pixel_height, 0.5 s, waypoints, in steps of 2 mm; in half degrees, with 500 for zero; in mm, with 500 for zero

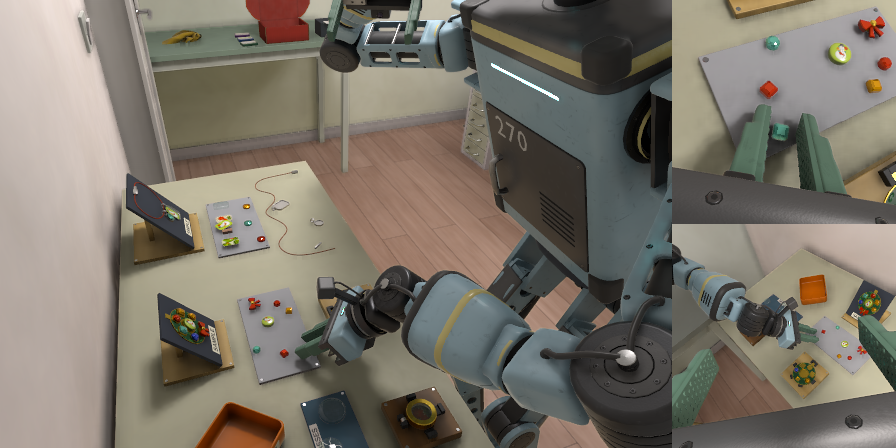R 52 176 786, -21 53 -82, -97 2 26, 110. L -48 605 541, -70 69 21, 27 -1 96, 22. Camera 1429, 0 56 83, 100 0 0

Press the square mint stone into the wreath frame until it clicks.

R369032626 L306343411500501500478
